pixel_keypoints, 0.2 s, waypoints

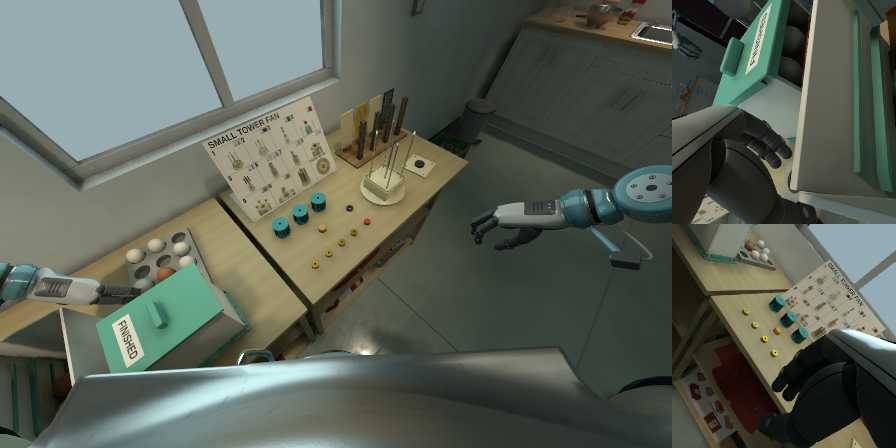R 336 39 489, -2 55 83, -89 -39 24, 25, tips 15 27 125, 21 67 125, 5 67 125. L -517 170 533, 3 34 94, -100 -5 5, 51, tips 15 -14 125, 21 -80 126, 4 -80 126. Base. Head -3 55. Camera 675, 0 -58 -82

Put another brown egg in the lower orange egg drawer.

R693475500665533498640519501t500500499i500500500m500500500 L241604578281604565307612556t500501500i500500500m500500500 B500500500
